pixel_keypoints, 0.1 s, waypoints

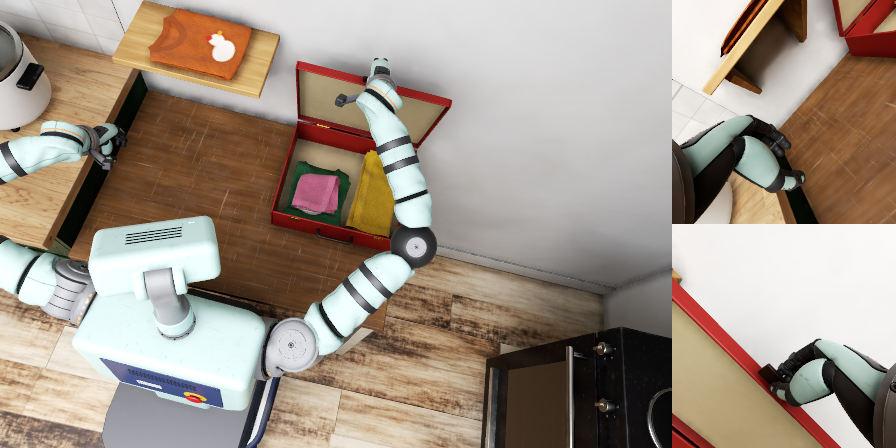R 91 -335 1039, -2 0 100, 24 -97 0, 2, tips 14 34 103, 18 48 105, 3 49 105. L -538 -181 1086, -12 38 92, -23 89 -40, 32, tips 13 -17 104, 18 -62 105, 3 -61 105. Base. Camera 2036, 12 -38 -92

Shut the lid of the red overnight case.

R544266498536296499538286498t500506498i499494498m500498499 L265347499277404498287375501t500500500i500500500m500500500 B500500500
